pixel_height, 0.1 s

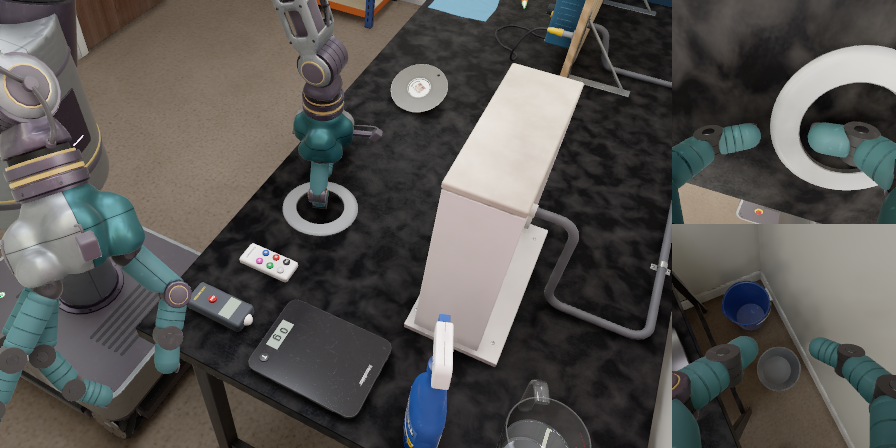R -242 666 356, 31 77 -55, -81 -8 -58, 56, tips 0 -44 232, 37 164 207, 0 40 234, -37 164 207. L -11 968 997, 1 100 6, -13 7 -99, 47, tips 0 39 208, 37 -164 206, 0 -36 211, -37 -164 206. Camera 973, 1 74 67, 100 -2 0

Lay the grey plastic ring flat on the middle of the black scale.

R129369307500500500501t500500500i500499500m500501500r500500500 L324184004500500500495t500497500i500500499m500504500r500500500
